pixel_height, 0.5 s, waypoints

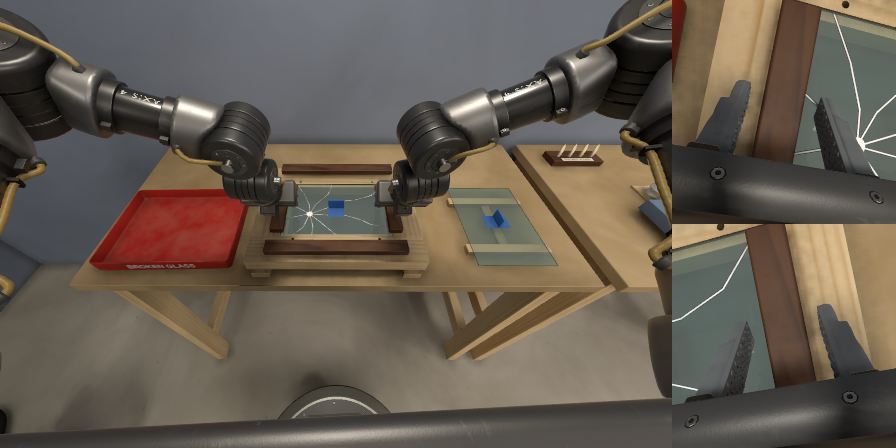R 140 446 441, 1 83 55, 100 0 -1, 52. L -138 446 443, 0 83 56, 100 0 0, 52. Base. Head -2 50. Camera 519, 0 77 64, 100 0 0

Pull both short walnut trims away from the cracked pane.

R391203070500500500460 L280202070500501500460 B500500500 E500500
